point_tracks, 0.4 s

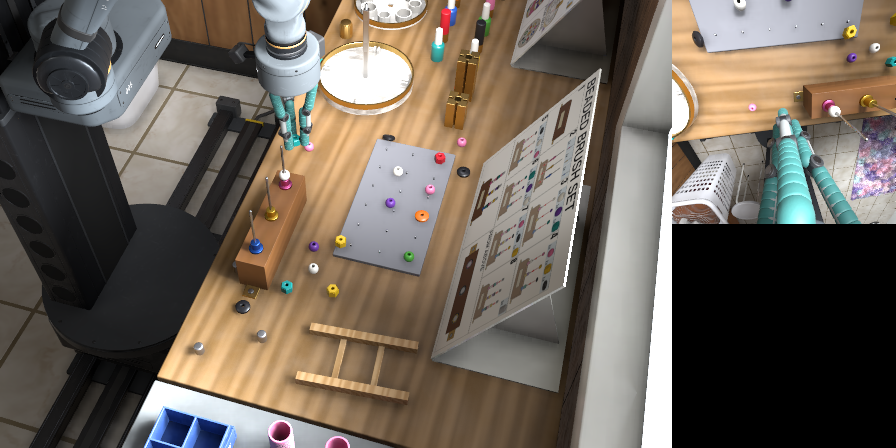R -70 -149 1427, 3 62 78, 34 73 -59, 17. Base. Camera 1122, -2 -62 -78
0: (289.3, 83.9, 1.333)
1: (290.9, 129.3, 1.438)
2: (297.5, 143.7, 1.416)
base: (0.000, 0.000, 0.000)

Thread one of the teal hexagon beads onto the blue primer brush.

0: (277.2, 63.3, 1.240)
1: (278.5, 114.4, 1.344)
2: (287.0, 127.4, 1.325)
